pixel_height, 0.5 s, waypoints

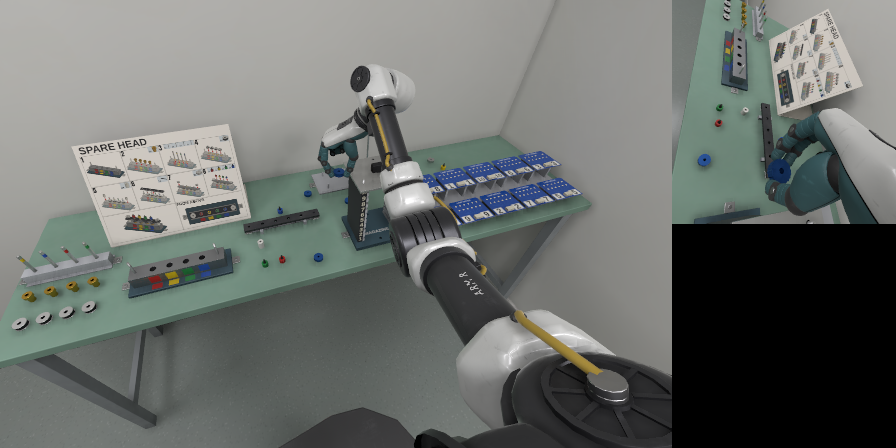R 6 443 615, 0 100 0, -98 0 20, 21, tips 16 26 125, 24 61 125, 6 63 126, -11 43 56, -22 42 51. Base. Head -28 45. Camera 713, 0 71 70, 100 0 0

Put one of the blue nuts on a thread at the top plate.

R363168270500481500485t501512498i499494498m499494498r500500500l500500500 B500500500
